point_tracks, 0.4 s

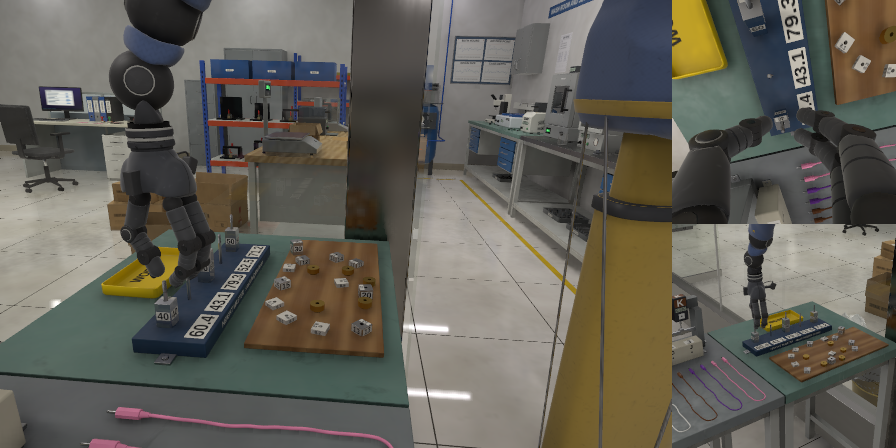R -249 64 621, 1 95 31, 93 10 -35, 30, tips 0 -27 176, 15 26 178, -15 25 178. Base. Camera 373, 3 -95 -31
0: (157.3, 187.7, 0.584)
1: (155.9, 263.7, 0.629)
2: (182.0, 268.3, 0.612)
3: (0.000, -0.027, 0.176)
4: (0.015, 0.026, 0.178)
5: (-0.015, 0.025, 0.178)
base: (0.000, 0.000, 0.000)

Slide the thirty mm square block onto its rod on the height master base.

0: (209.7, 170.9, 0.671)
1: (202.9, 238.9, 0.714)
2: (228.8, 241.7, 0.701)
base: (0.000, 0.000, 0.001)
